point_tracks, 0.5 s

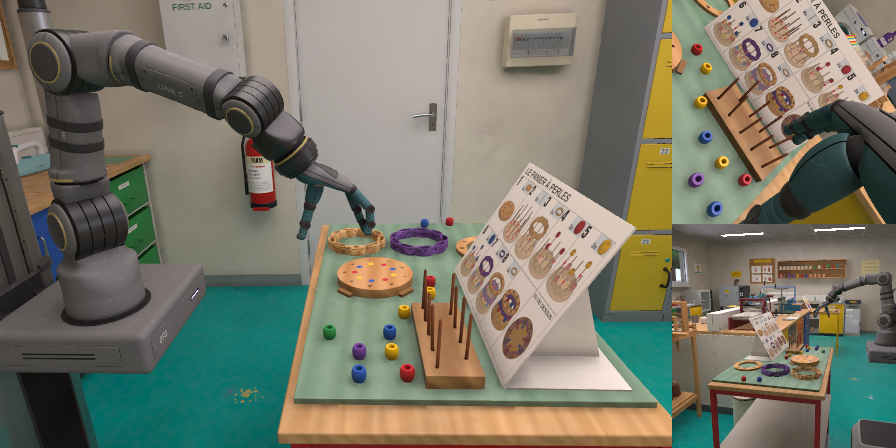R -3 10 689, 3 94 33, 98 -10 20, 81, tips 13 -10 103, 18 89 104, 3 90 105. Base. Camera 495, -3 -94 -33
0: (330.8, 150.8, 0.649)
1: (300.6, 232.7, 0.679)
2: (365.1, 226.0, 0.699)
3: (0.013, -0.010, 0.103)
4: (0.018, 0.089, 0.104)
5: (0.003, 0.090, 0.105)
base: (0.000, 0.000, 0.000)

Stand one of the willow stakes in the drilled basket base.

0: (359.1, 169.7, 0.776)
1: (335.3, 240.3, 0.797)
2: (384.6, 230.0, 0.835)
